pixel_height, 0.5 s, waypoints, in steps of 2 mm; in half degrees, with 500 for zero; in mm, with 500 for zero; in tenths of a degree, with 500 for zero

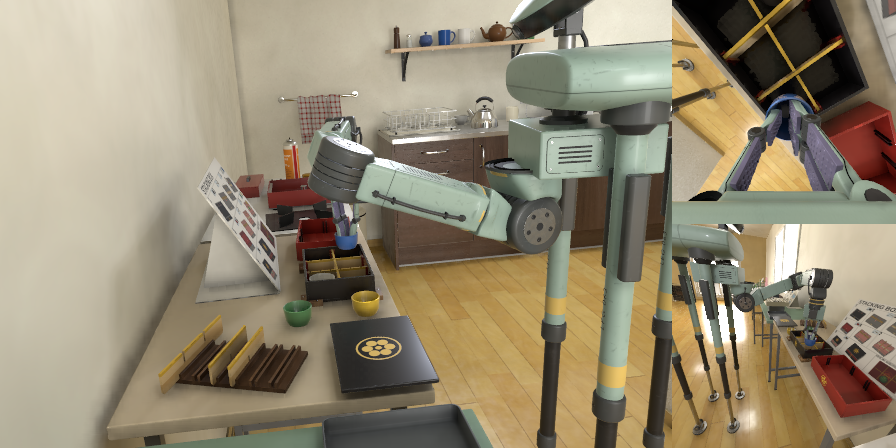R 3 390 1252, 1 100 -1, -87 1 50, 17. Base. Camera 1290, -2 28 96, 100 7 0

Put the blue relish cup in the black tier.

R348234447501500500501 B500500500
